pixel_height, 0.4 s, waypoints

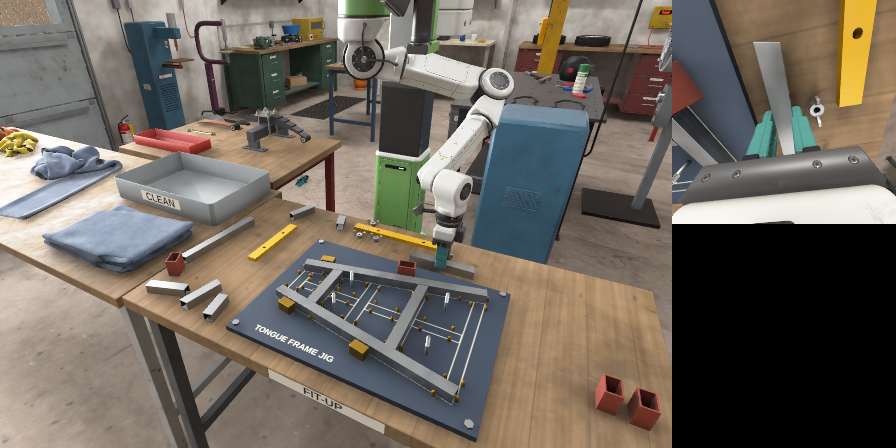R 289 631 883, 0 100 0, 48 0 88, 25. Base. Camera 658, -1 50 87, 100 1 0

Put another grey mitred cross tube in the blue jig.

R442244084500493500476 B500500500
